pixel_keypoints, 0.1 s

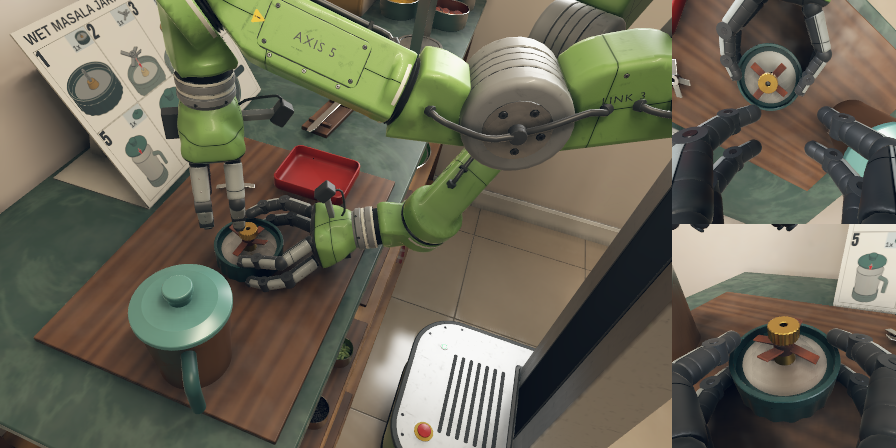R -119 30 700, -98 14 13, -1 -71 70, 76, tips 18 -46 147, 18 46 146, -18 54 146, -18 -53 146. L -145 -28 602, -7 70 71, 22 70 -68, 50, tips 19 37 147, 18 -28 147, -18 -29 147, -18 29 147. Base. Camera 568, 7 -70 -71

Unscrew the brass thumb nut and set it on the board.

R498511500415565502422495497t500500500i500500500m500453492r500547492 L385342553388479556399438539t500489499i500509498m500509498r500491498 B500500500
